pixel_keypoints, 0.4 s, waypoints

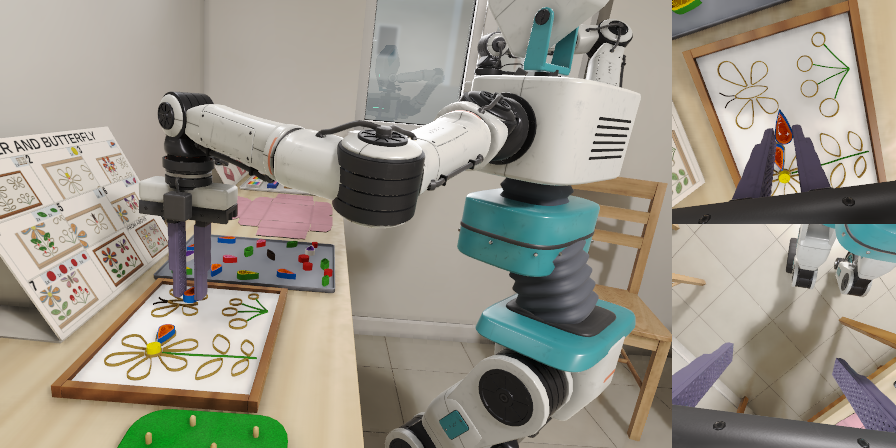R 376 -206 1159, -9 96 28, -75 12 -65, 128. L -223 99 656, -9 95 29, 99 12 -10, 22. Base. Camera 370, 9 -96 -28

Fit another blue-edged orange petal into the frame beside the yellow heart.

R645317500651385500621385500 L314525341331655351303651346 B500500500
